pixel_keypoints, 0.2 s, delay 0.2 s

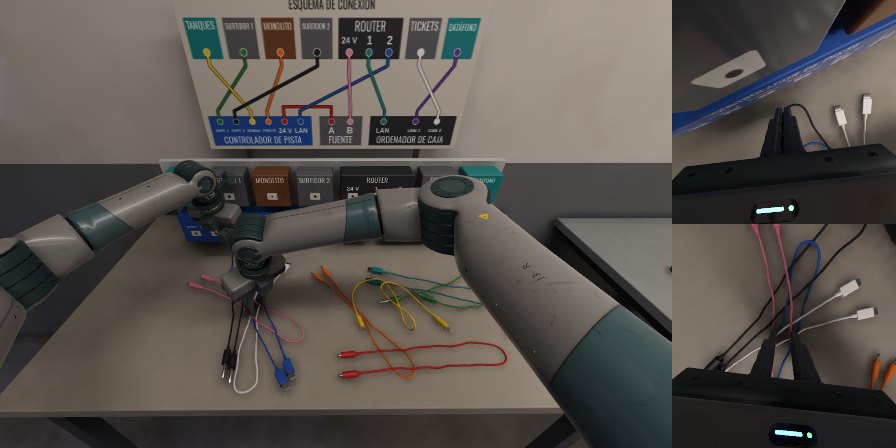R -197 200 691, -19 68 71, 70 -42 58, 24. L -299 62 831, 7 63 77, 96 17 -23, 2. Base. Head 0 36. Camera 590, 0 -81 -59

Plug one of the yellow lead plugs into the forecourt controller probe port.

R419582504412629503427613503 L372441416393489428389488425 B500500500
